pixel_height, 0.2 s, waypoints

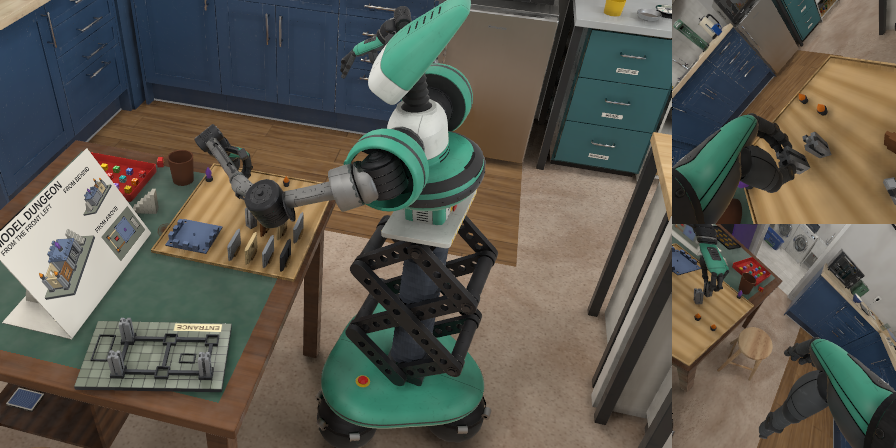R 120 941 1919, -1 100 0, -97 -1 22, 96, tips 15 -12 123, 21 106 124, 4 106 125, -13 107 122, -28 104 102. L -246 1170 1663, 0 100 0, -51 0 -86, 19, tips 15 -32 124, 23 -65 125, 6 -65 125, -10 -41 57, -21 -40 52. Base. Camera 1255, 2 62 78, 100 -4 0

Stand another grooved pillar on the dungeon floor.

R361076315t500500500i500500500 L235180106500496500485t502486496i499508498m499508497r500499498l500499499 B500500500
